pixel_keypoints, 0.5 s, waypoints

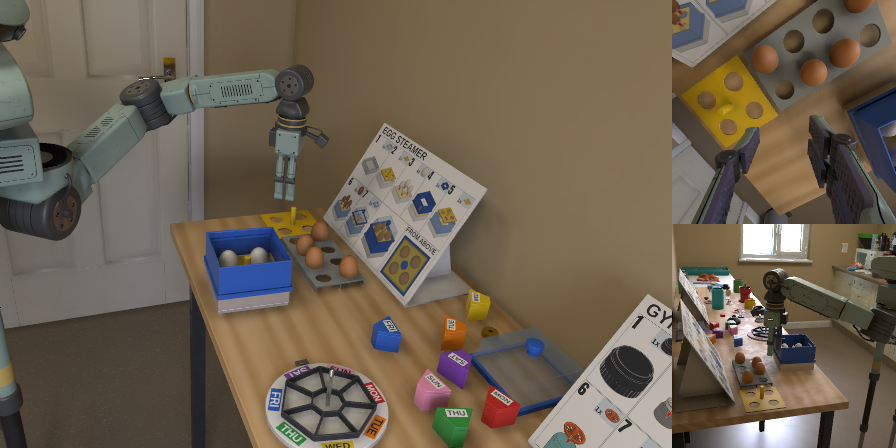R -114 -86 1358, -10 89 45, -14 44 -89, 51. Base. Camera 716, 11 -88 -46

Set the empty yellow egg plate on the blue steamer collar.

R462379578464438573453452578 B500500500
